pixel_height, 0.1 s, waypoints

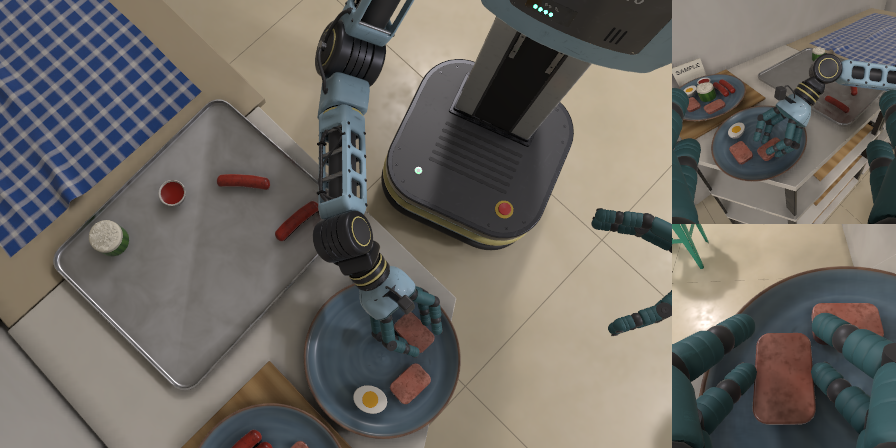R 136 1044 59, 55 57 -61, -74 0 -67, 34, tips 19 -25 131, 19 25 131, -19 26 131, -19 -27 131. L 338 767 118, -97 25 -6, -4 5 100, 112, tips 19 66 131, 19 -66 131, -19 -66 131, -19 66 131. Base. Camera 1104, 0 97 22, 100 0 0

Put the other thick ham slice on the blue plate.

R419335036500499500501t500500500i500501500m500489497r500511497 L612270338500501500500 B500500500
